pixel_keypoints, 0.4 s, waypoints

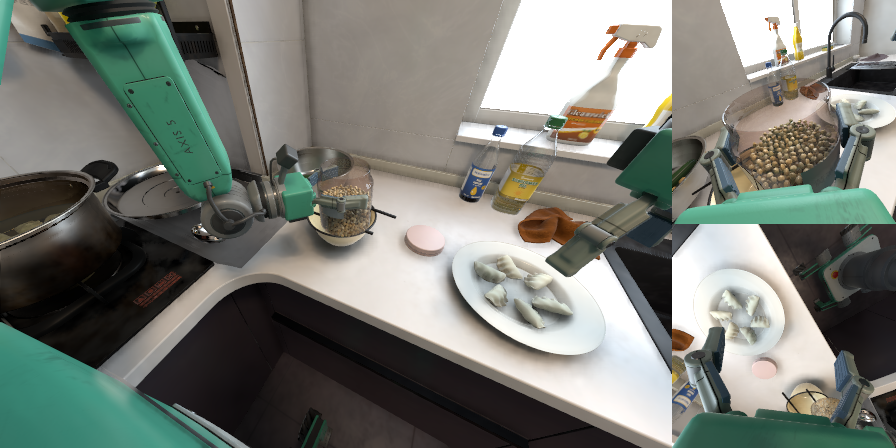R 299 34 254, 0 76 65, -95 20 -23, 116. L 26 -75 427, 91 -23 33, 40 58 -70, 106. Base. Head 24 40. Camera 1252, 0 -76 -65

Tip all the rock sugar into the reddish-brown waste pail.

R880396471810530485730573481 L454458481532464491503420477 B455420503
